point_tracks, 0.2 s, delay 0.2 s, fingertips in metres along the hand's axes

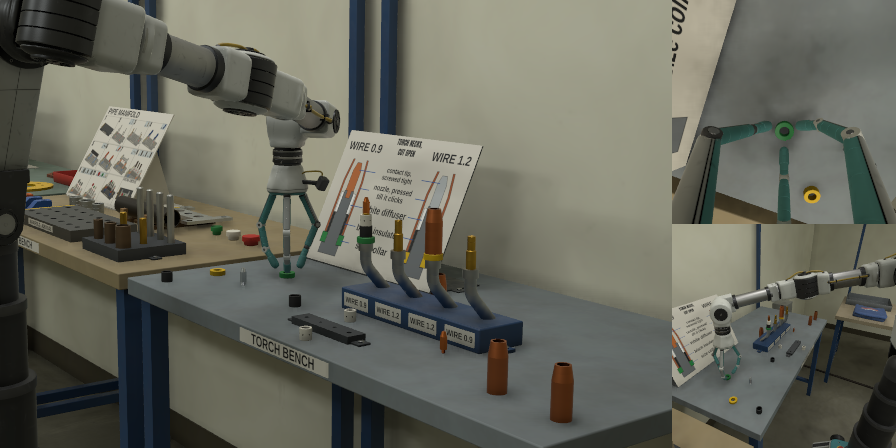R -98 81 2242, -1 99 17, -86 8 -50, 42, tips 0 -28 200, 24 13 200, -23 14 199. Base. Camera 482, 1 -99 -17
0: (286.5, 204.2, 2.222)
1: (299.9, 261.4, 2.258)
2: (272.9, 264.4, 2.226)
3 thumb: (0.000, -0.028, 0.200)
4 index: (0.024, 0.013, 0.200)
5 middle: (-0.023, 0.014, 0.199)
base: (0.000, 0.000, 0.000)

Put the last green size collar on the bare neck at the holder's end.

0: (286.4, 211.7, 2.225)
1: (299.9, 268.8, 2.261)
2: (272.8, 271.9, 2.230)
5 middle: (-0.023, 0.013, 0.199)
